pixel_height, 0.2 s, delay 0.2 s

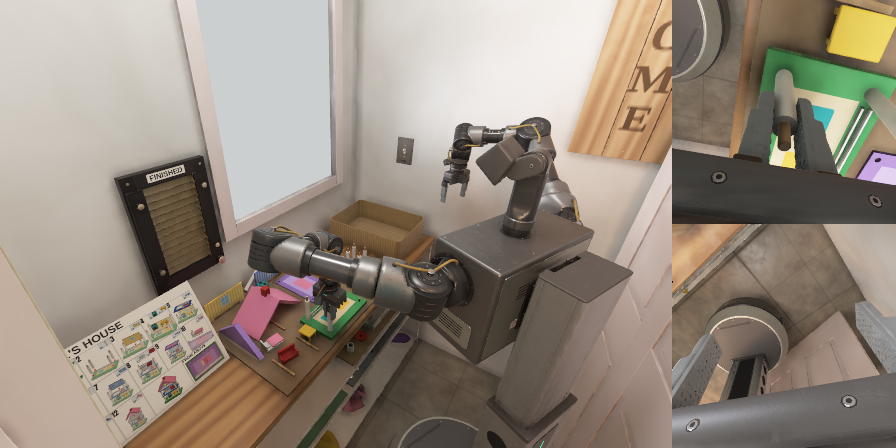R 510 583 1311, 0 100 0, 87 0 49, 110. L -30 819 841, 0 100 0, -81 0 59, 17. Base. Camera 924, -1 48 88, 100 1 0

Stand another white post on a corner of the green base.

R452196341 L329315099500500500492
